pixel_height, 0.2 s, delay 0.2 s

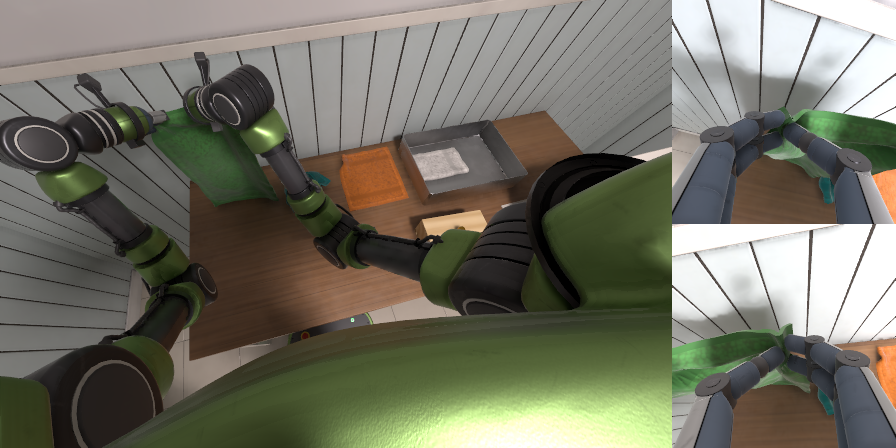R -268 396 490, -24 63 74, 96 7 25, 0, tips 0 -8 142, 12 8 144, -12 10 145. L -419 397 441, -24 63 74, 92 -11 39, 0, tips 0 8 143, 12 -8 145, -12 -7 144. Base. Camera 835, 0 90 43, 100 0 0

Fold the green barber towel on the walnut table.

R231142402488500497500t500514493i500490496m500489496 L161158402489500497500t500486493i500511495m500510496
